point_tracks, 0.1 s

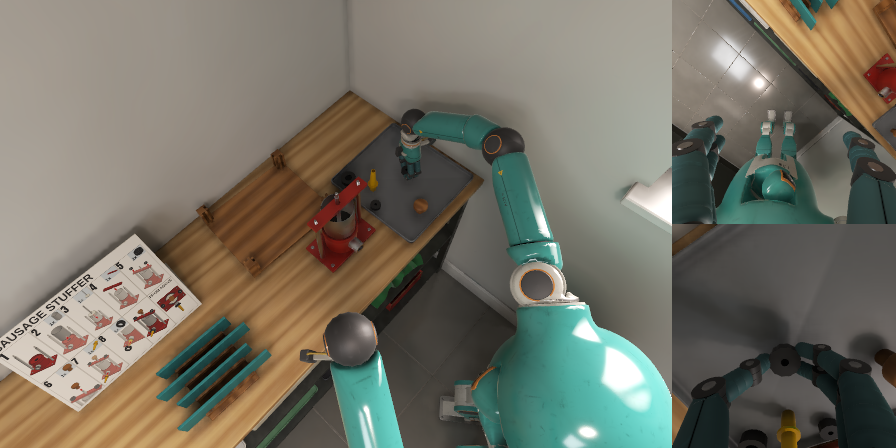R 231 -179 1474, 5 46 89, 39 81 -44, 24, tips 0 -21 145, 12 20 147, -12 19 146. L 33 265 820, 6 46 88, 7 -89 46, 126, tips 0 75 145, 12 -74 147, -12 -74 147. Base. Camera 2076, -6 -46 -88
0: (409.1, 145.8, 1.368)
1: (402.6, 163.3, 1.484)
2: (408.7, 173.4, 1.464)
3: (0.000, -0.021, 0.145)
4: (0.012, 0.020, 0.147)
5: (-0.012, 0.019, 0.146)
10: (351.4, 354.9, 0.714)
11: (354.9, 328.4, 0.854)
12: (351.0, 411.5, 0.787)
13: (0.000, 0.075, 0.145)
14: (0.012, -0.074, 0.147)
15: (-0.012, -0.074, 0.147)
base: (0.000, 0.000, 0.000)

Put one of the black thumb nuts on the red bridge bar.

0: (409.7, 141.0, 1.348)
1: (404.2, 160.9, 1.460)
2: (408.2, 167.6, 1.447)
3: (0.000, -0.005, 0.139)
4: (0.012, 0.005, 0.142)
5: (-0.012, 0.008, 0.142)
10: (351.5, 355.0, 0.714)
11: (355.0, 328.5, 0.854)
12: (351.1, 411.6, 0.787)
